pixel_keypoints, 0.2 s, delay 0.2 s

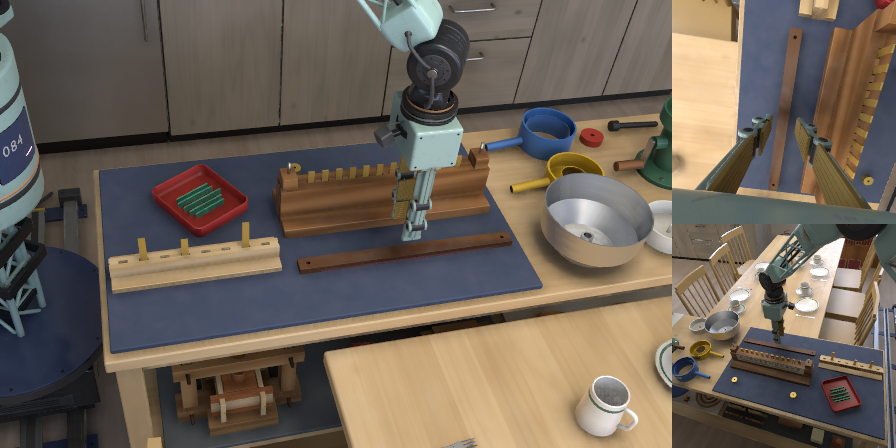R 128 -11 1423, -8 71 70, -25 -69 68, 46. Base. Camera 1081, 8 -72 -69

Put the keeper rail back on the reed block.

R578418503574512503563475503
